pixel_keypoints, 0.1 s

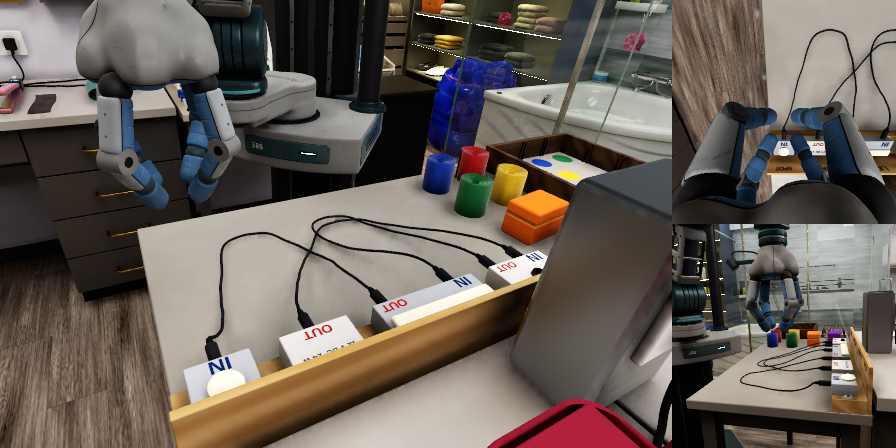R -156 -43 394, -5 85 53, 95 20 -23, 33, tips 0 -26 158, 26 0 157, 0 26 158, -26 0 158. Base. Camera 360, 5 -85 -53

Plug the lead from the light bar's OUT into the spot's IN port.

done
